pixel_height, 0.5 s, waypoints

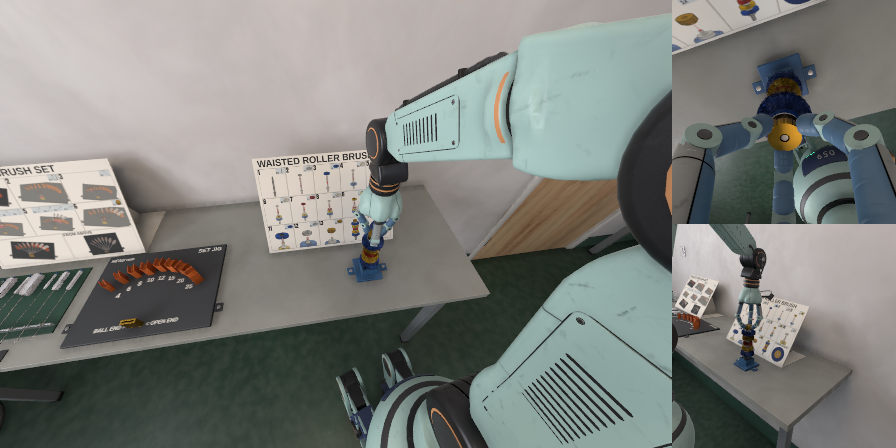R 97 448 346, 1 100 -1, 78 -1 -62, 24, tips 0 -19 146, 17 11 146, -18 10 146. Base. Camera 634, 0 77 64, 100 0 0

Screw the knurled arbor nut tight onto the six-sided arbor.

R373232187500465500509t500496500i503502500m496502500
